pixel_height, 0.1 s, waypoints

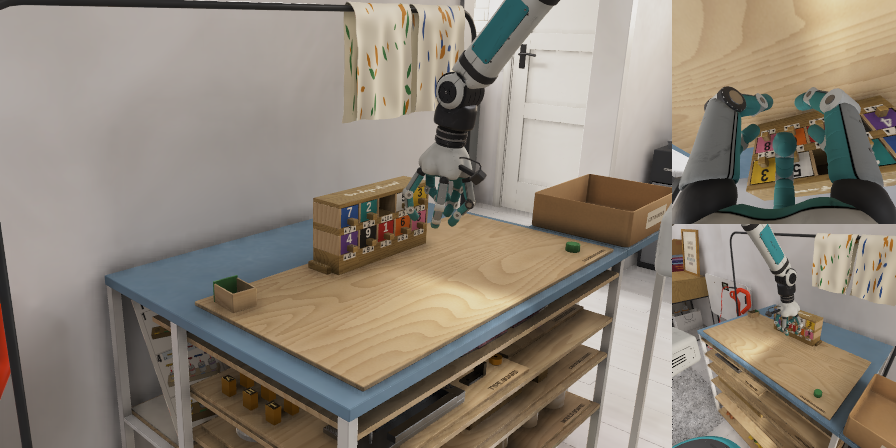R 204 375 1285, -11 99 12, -90 -15 42, 49, tips 0 -35 147, 32 -10 147, 24 34 147, 13 -17 93, -39 -13 146. Base. Camera 487, 0 30 96, 100 -1 0

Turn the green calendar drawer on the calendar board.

R410220108502496500499t500499499i500500500m500500500r499500500l500500500 B500500500
